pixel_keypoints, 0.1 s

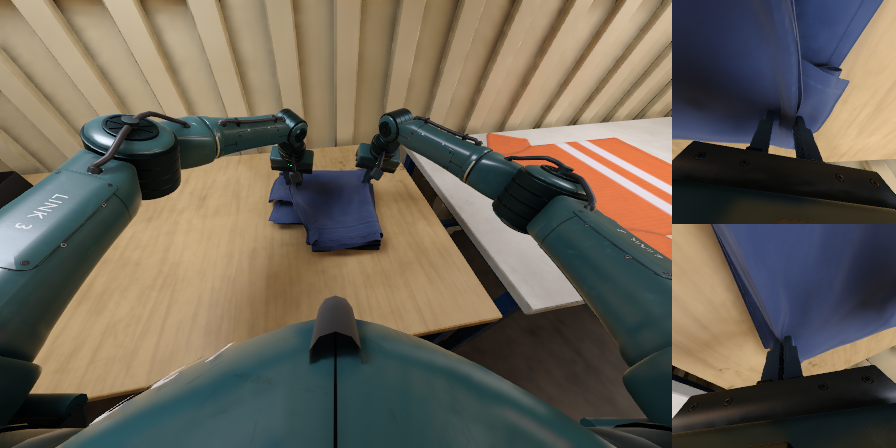R 92 -138 688, -20 39 90, -98 -12 -17, 3. L -131 -134 696, -13 41 90, -99 -9 -11, 28. Base. Head 0 48. Camera 1288, 0 -67 -74

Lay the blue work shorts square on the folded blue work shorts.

R544392500531432499526431501 L459395499453433499465435499 B500500500
